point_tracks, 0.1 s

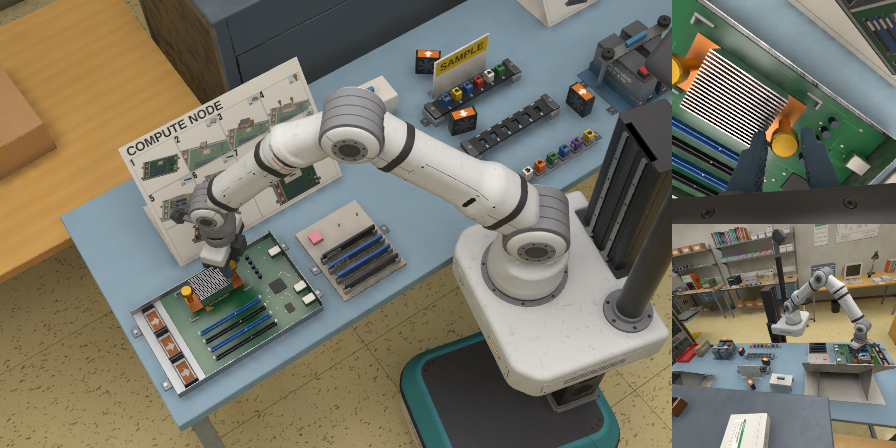R -218 85 1725, 6 53 84, 29 -82 50, 29. Base. Camera 1558, -6 -54 -84
0: (219.2, 233.7, 1.624)
1: (225.5, 274.1, 1.713)
2: (233.9, 254.2, 1.737)
base: (0.000, 0.000, 0.000)

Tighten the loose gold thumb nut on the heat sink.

0: (219.3, 233.8, 1.624)
1: (231.2, 274.3, 1.712)
2: (228.2, 254.3, 1.738)
